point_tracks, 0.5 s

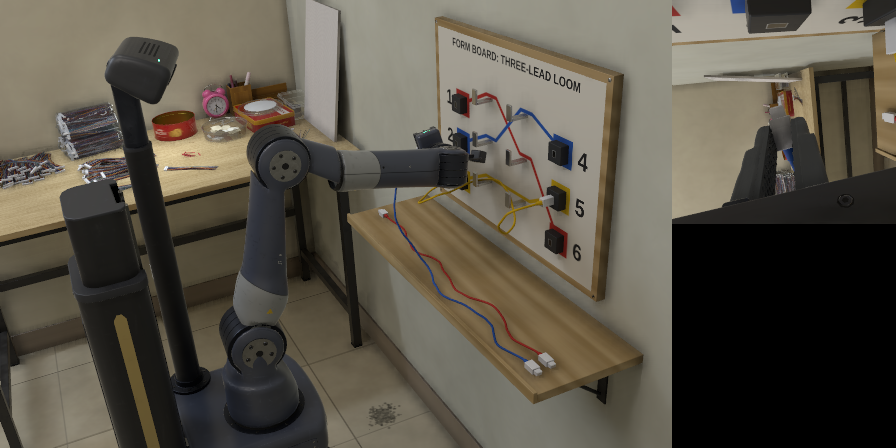R 192 -163 1650, -10 -25 96, 35 90 27, 15. Base. Camera 844, -9 -89 -45
0: (435.5, 157.3, 1.534)
1: (420.4, 141.0, 1.645)
2: (425.4, 155.8, 1.655)
base: (0.000, 0.000, 0.000)

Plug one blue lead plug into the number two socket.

0: (448.8, 168.1, 1.540)
1: (441.1, 143.0, 1.643)
2: (441.4, 151.7, 1.652)
